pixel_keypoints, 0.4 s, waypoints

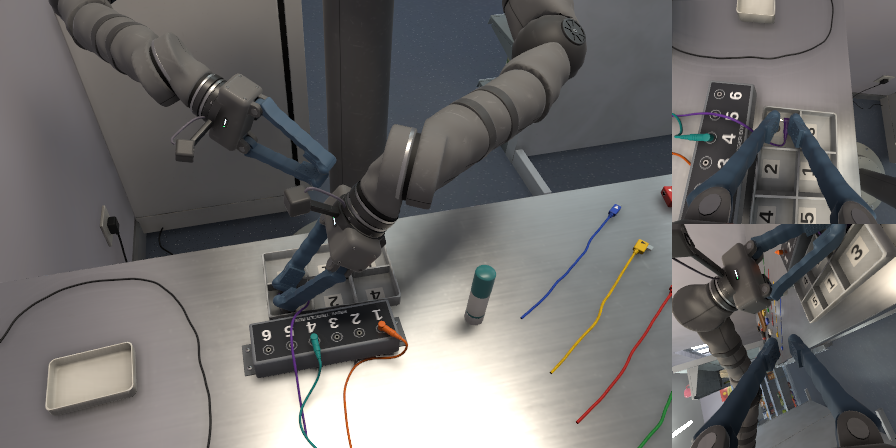R -22 -75 778, 84 55 -1, -34 53 78, 14. L -65 90 754, -59 61 53, -12 -71 69, 13. Camera 632, -2 -69 -72

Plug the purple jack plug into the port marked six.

R411346500 L504523511450588510451616510
